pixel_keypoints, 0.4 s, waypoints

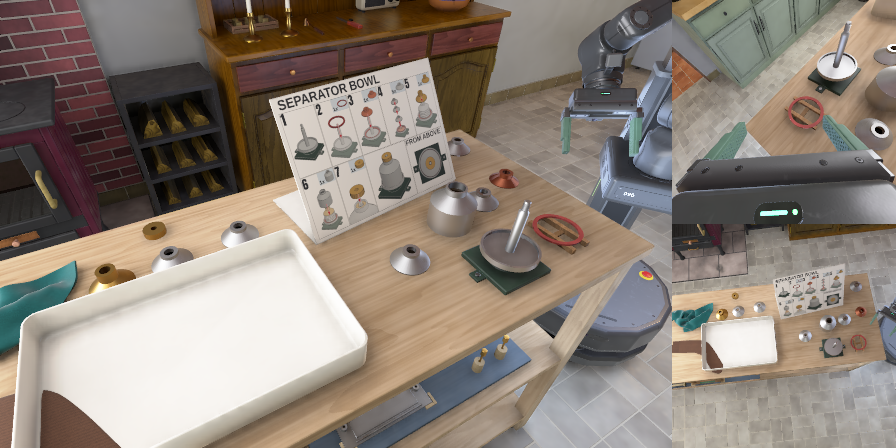R 536 -154 818, -13 98 -13, -96 -9 28, 110. Base. Camera 574, 0 -77 -64

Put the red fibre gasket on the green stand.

R743396504764490518696469517
